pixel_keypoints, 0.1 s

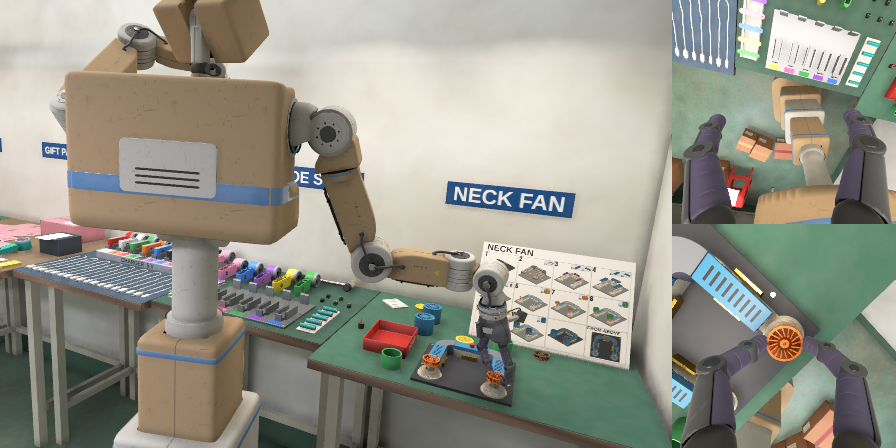R 368 344 1048, 13 96 24, 28 19 -94, 35, tips 0 -26 146, 0 26 146. L -359 -176 1364, -7 98 18, 99 9 -13, 126, tips 0 75 146, 0 -74 147. Base. Camera 558, 7 -98 -18

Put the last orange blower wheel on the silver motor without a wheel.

R655650500650711503666731497t500496500i500504500 L381350500 B500500500
